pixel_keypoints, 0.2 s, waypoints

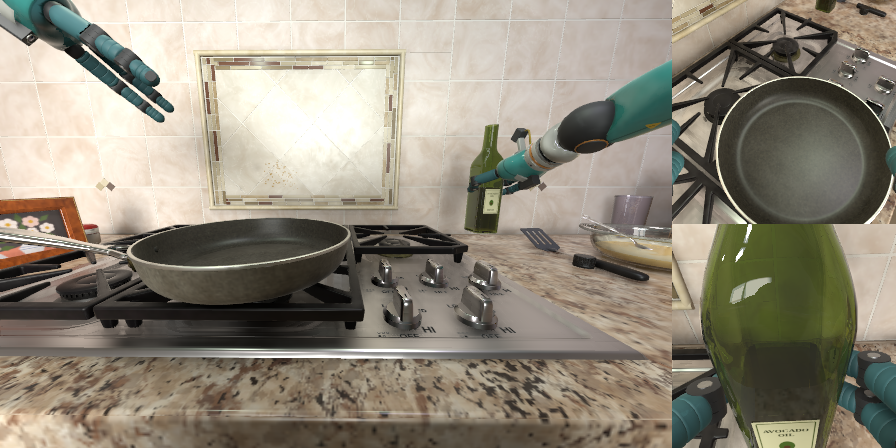R 381 -91 566, -2 23 97, 100 -1 2, 52, tips 0 -35 145, 12 34 147, -12 34 147. L -251 -177 307, 65 54 53, 54 16 -83, 126, tips 0 76 145, 12 -74 147, -12 -74 147. Base. Head 0 10. Camera 185, 0 -98 -18

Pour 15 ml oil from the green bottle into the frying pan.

R689378470636419476659420476t500525493i500480496m500480496 L198169502308276501323328501t500501500i500500500 B500500500
